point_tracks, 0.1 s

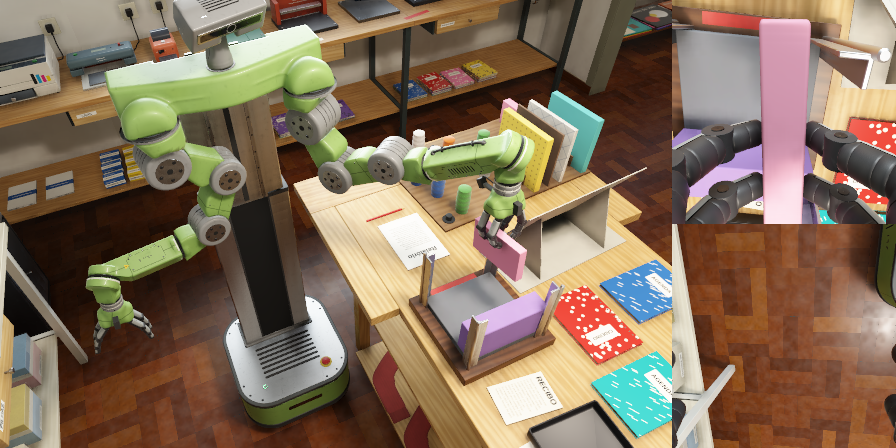R -626 336 1509, -6 76 65, 91 -22 34, 126, tips 18 -74 147, 18 74 147, -18 74 147, -18 -74 147. L 405 32 1264, 11 75 65, 88 -38 29, 19, tips 18 17 145, 18 -18 145, -18 -18 145, -18 18 145. Base. Camera 2070, -6 -71 -70
0: (113.9, 310.3, 1.431)
1: (96.3, 344.1, 1.484)
2: (148.6, 329.5, 1.534)
3: (0.018, -0.074, 0.147)
4: (0.018, 0.074, 0.147)
5: (-0.018, 0.074, 0.147)
6: (-0.018, -0.074, 0.147)
10: (504.1, 198.2, 1.185)
11: (505.0, 232.9, 1.269)
12: (492.6, 239.1, 1.258)
13: (0.018, 0.017, 0.145)
14: (0.018, -0.018, 0.145)
15: (-0.018, -0.018, 0.145)
16: (-0.018, 0.018, 0.145)
base: (0.000, 0.000, 0.000)

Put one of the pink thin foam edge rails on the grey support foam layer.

0: (114.0, 310.2, 1.431)
1: (96.4, 344.0, 1.484)
2: (148.7, 329.5, 1.534)
10: (505.2, 218.5, 1.216)
11: (501.7, 251.1, 1.302)
12: (493.9, 254.6, 1.296)
13: (0.018, 0.012, 0.144)
14: (0.018, -0.010, 0.143)
15: (-0.018, -0.010, 0.143)
16: (-0.018, 0.009, 0.142)
